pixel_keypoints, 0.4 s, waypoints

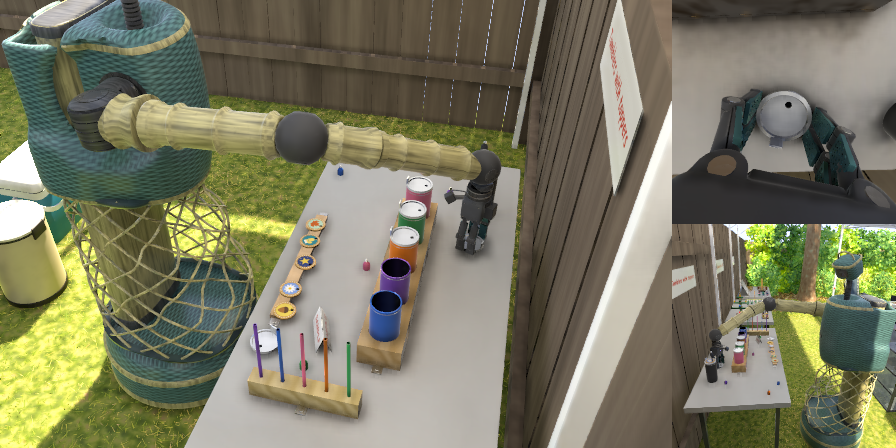R 363 40 1731, 1 78 63, 55 -53 64, 65. Base. Camera 1147, -1 -78 -63

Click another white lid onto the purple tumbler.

R639457488629523490638499488 B500500500
